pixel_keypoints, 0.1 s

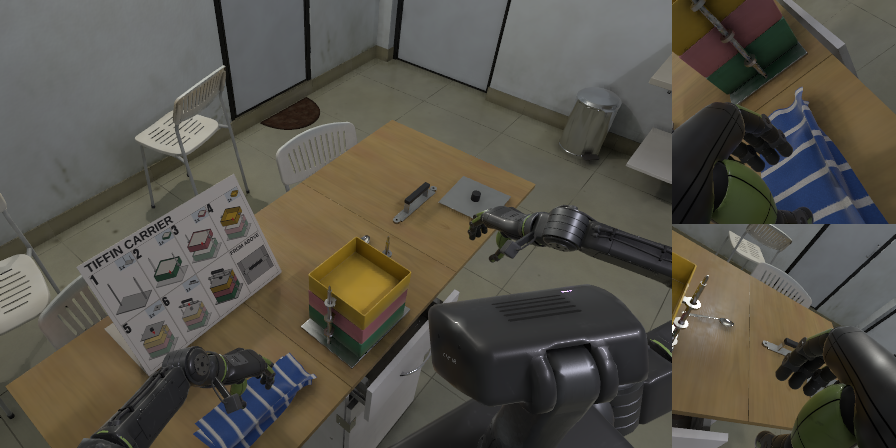R 322 47 1097, -11 57 82, -48 -75 46, 48, tips 15 15 124, 21 78 125, 4 79 125, -13 79 122, -28 81 109. L -171 353 1055, 4 76 65, -69 49 -53, 48, tips 15 -15 125, 21 -78 125, 4 -79 125, -13 -79 122, -27 -81 109. Base. Camera 1058, 1 -72 -69

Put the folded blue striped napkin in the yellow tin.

R667483500657551499636511501t500499500i500501500m500500500r500500500l500500500 L410704509407768510430739507t500500499i500500500m500500500r500500500l500500500
